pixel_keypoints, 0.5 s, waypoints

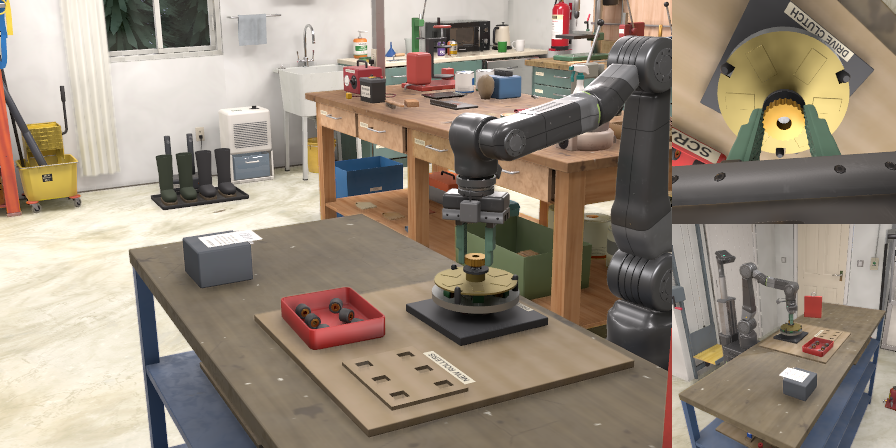R 254 61 1559, 4 96 27, 90 8 -42, 38. Base. Camera 1705, -3 -96 -27

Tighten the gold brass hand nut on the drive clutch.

R638453500628544503648552497 B500500500
